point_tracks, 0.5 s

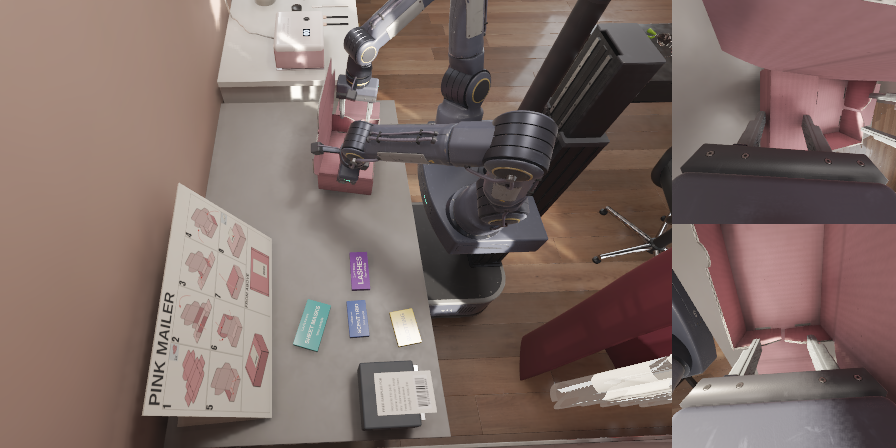R 57 -324 1123, -2 51 86, -99 -14 6, 66. L 23 -146 1010, -13 11 99, 18 -98 14, 52. Base. Camera 878, 1 -51 -86
0: (357.0, 80.3, 1.019)
1: (368.5, 115.7, 1.120)
2: (339.9, 112.2, 1.125)
10: (351.5, 155.3, 0.892)
11: (346.1, 155.4, 1.015)
12: (341.4, 181.3, 1.005)
base: (0.000, 0.000, 0.000)

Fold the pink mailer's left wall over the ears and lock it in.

0: (357.2, 83.2, 1.027)
1: (368.0, 118.2, 1.128)
2: (340.1, 114.6, 1.133)
10: (352.8, 153.3, 0.898)
11: (345.0, 158.7, 1.020)
12: (341.3, 179.1, 1.009)
